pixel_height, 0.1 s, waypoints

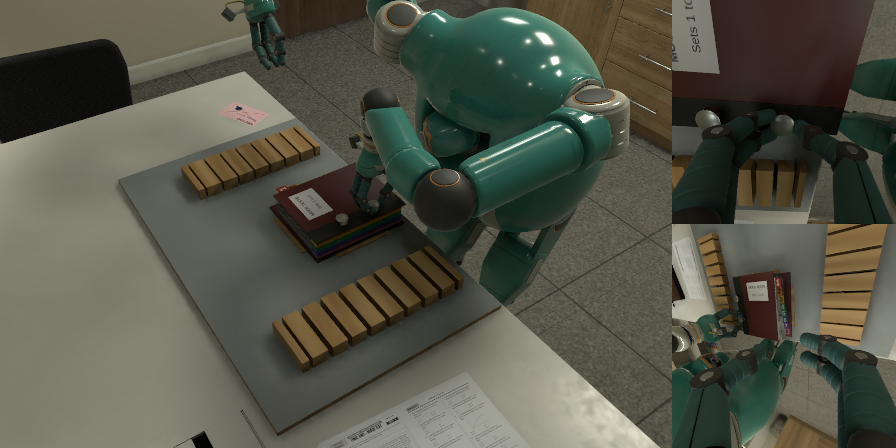R -136 653 1261, 28 87 -41, -47 50 73, 35, tips 0 -27 145, 12 25 146, -12 26 146. L 78 852 1010, 0 100 1, 83 0 55, 16, tips 0 17 145, 12 -17 146, -12 -15 146. Base. Camera 947, 0 67 74, 100 0 0

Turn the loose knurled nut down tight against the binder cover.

R275059295501499501501t500499500i500500500m500500500 L373202095500602501487t500498499i500501500m500501500 B499500500
